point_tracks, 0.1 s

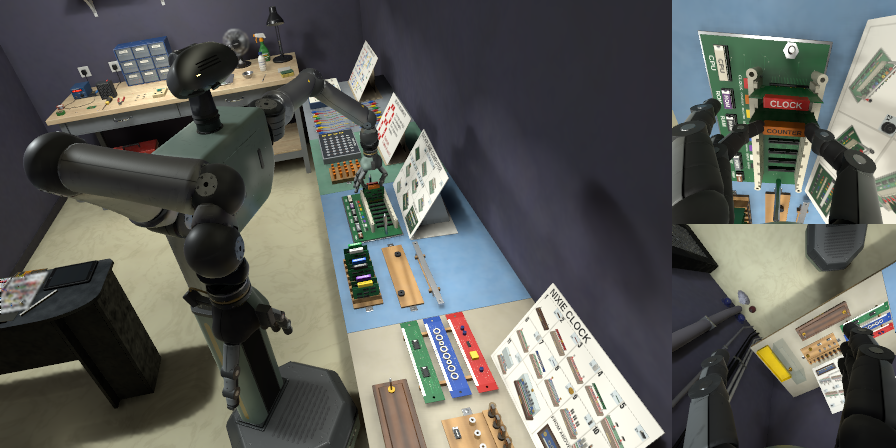R -130 218 754, 13 79 59, 34 -60 73, 126, tips 0 -75 145, 23 74 147, 0 74 147, -23 74 147. L 161 -171 2017, 12 80 58, 98 -17 3, 44, tips 0 32 145, 23 -77 145, 0 -29 146, -23 -79 145. Base. Camera 1188, -13 -79 -59
0: (235.4, 306.8, 0.682)
1: (231.7, 397.0, 0.701)
2: (274.1, 323.7, 0.807)
3: (0.000, -0.075, 0.145)
4: (0.023, 0.074, 0.147)
5: (0.000, 0.074, 0.147)
6: (-0.023, 0.074, 0.147)
10: (370.1, 158.9, 1.947)
11: (379.5, 182.2, 2.018)
12: (365.0, 184.7, 2.016)
13: (0.000, 0.032, 0.145)
14: (0.023, -0.077, 0.145)
15: (0.000, -0.029, 0.146)
16: (-0.023, -0.079, 0.145)
base: (0.000, 0.000, 0.000)

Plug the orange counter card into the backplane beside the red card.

0: (235.8, 306.9, 0.682)
1: (232.1, 397.1, 0.700)
2: (274.3, 323.8, 0.806)
10: (370.3, 161.1, 1.953)
11: (377.9, 184.5, 2.023)
12: (366.9, 186.3, 2.022)
13: (0.000, 0.015, 0.140)
15: (0.000, -0.002, 0.137)
